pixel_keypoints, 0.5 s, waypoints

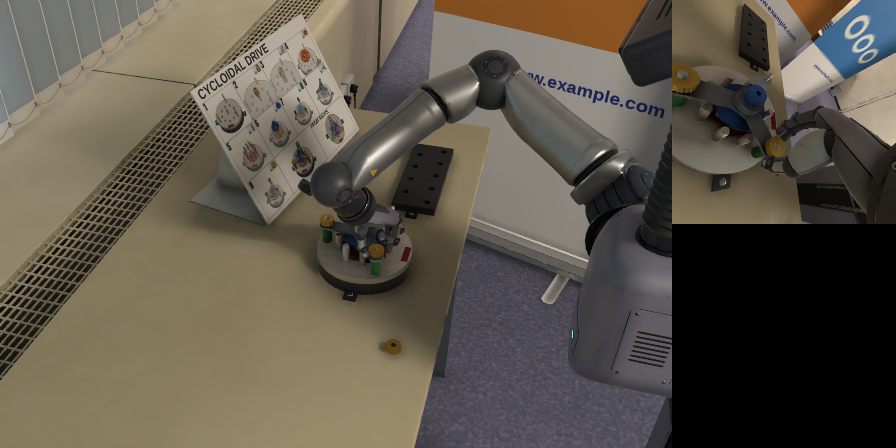R 69 41 1271, 0 79 61, 83 -34 44, 34, tips 13 16 105, 19 63 105, 6 62 106, -8 34 55. Base. Camera 903, 0 -79 -61

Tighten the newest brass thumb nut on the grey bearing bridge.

R540449500542547495535521506t500500500i500500500r500500500 B500500500
